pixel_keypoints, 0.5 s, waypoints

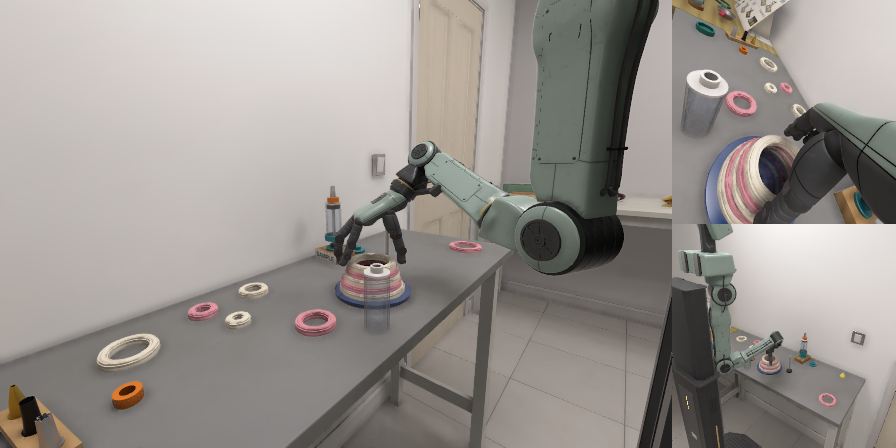R 83 82 741, -3 98 21, -100 -1 -8, 115, tips 20 -16 146, 27 124 149, 5 128 149, -16 129 144. Camera 329, -3 -98 -22

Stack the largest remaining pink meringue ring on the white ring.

R537457496563533496506533497t499499500i500506497m500500500r500500501
